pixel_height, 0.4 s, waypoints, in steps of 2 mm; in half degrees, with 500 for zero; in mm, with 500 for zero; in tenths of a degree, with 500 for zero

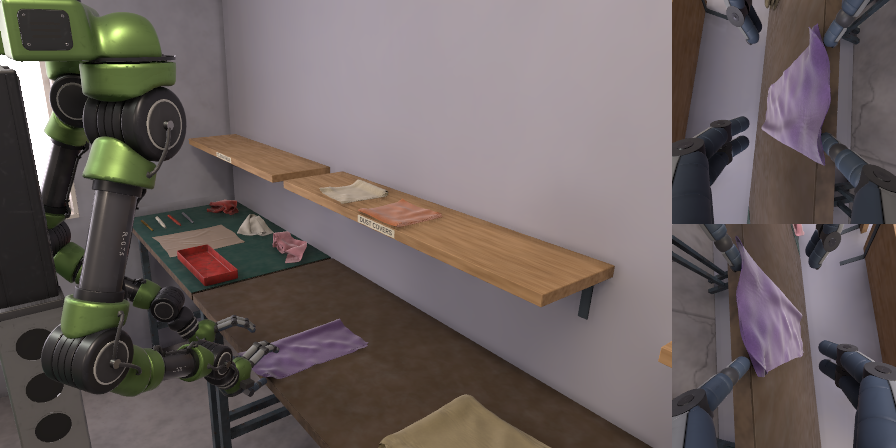R -176 783 1147, 51 28 81, 26 -95 17, 75, tips 0 -46 146, 12 45 147, -12 46 147. L -246 782 1251, 94 29 16, -26 95 -17, 75, tips 0 46 146, 12 -45 147, -12 -46 146. Base. Camera 1607, 0 33 94, 100 0 0

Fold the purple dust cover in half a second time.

R265366409500500500476t500513500i500487500m500488500 L244344410500500500476t500488500i500513500m500514500 B500500500
